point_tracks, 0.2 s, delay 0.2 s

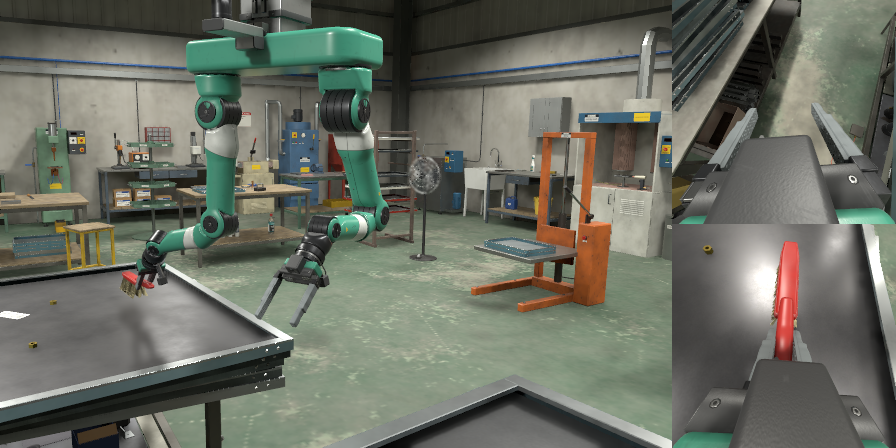R -638 203 1866, -43 60 68, 80 -9 59, 22. L -123 194 1182, -39 75 -53, -86 -9 50, 80. Base. Camera 723, 1 -99 -16
0: (149.8, 264.3, 1.785)
1: (135.9, 285.3, 1.854)
2: (148.5, 283.3, 1.878)
10: (300.7, 270.1, 1.246)
11: (257.5, 311.5, 1.207)
12: (295.9, 319.8, 1.157)
base: (0.000, 0.000, 0.000)

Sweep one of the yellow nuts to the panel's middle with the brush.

0: (134.1, 272.1, 1.686)
1: (116.8, 294.7, 1.744)
2: (122.7, 293.2, 1.760)
10: (300.5, 270.2, 1.246)
11: (257.3, 311.6, 1.207)
12: (295.8, 320.0, 1.157)
